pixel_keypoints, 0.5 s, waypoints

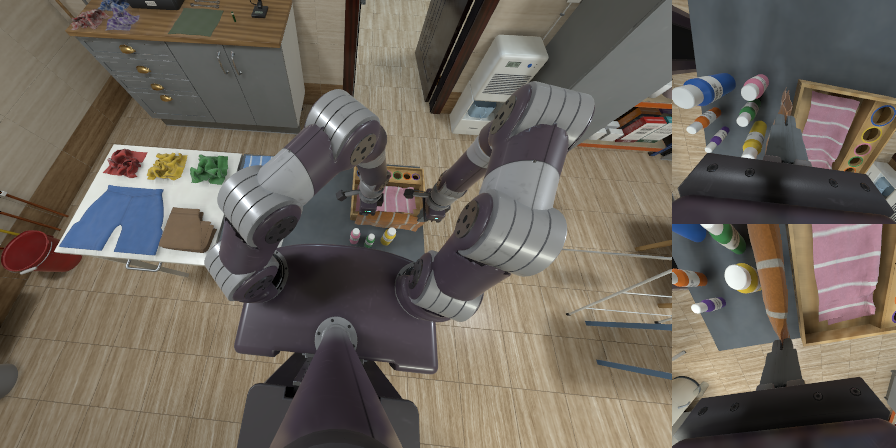R 304 -22 791, 0 37 93, 9 -93 37, 2. L 102 -45 798, 0 36 93, 9 -93 36, 2. Base. Camera 1713, 0 -36 -93

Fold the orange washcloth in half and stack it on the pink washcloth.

R599466500585491503584487498 L532456501527477498527482503 B500500500
